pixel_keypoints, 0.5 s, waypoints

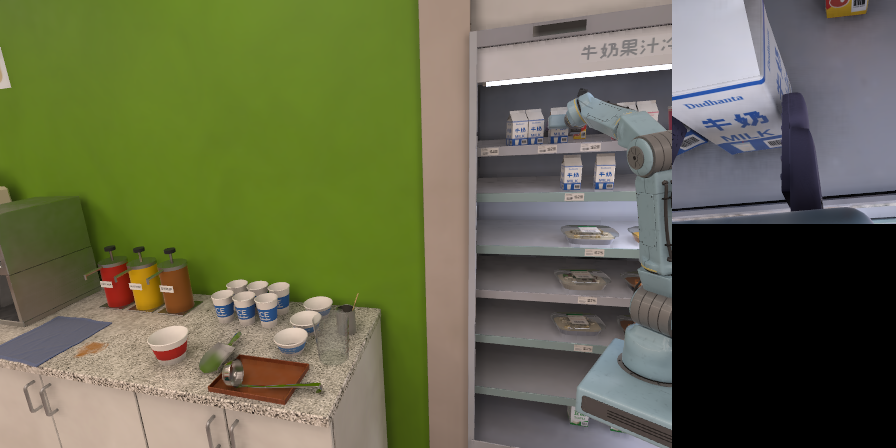R 818 -341 1435, 31 4 95, 95 2 -31, 64. Base. Camera 777, -8 -96 -25

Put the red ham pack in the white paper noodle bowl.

R758327465731334467758338471
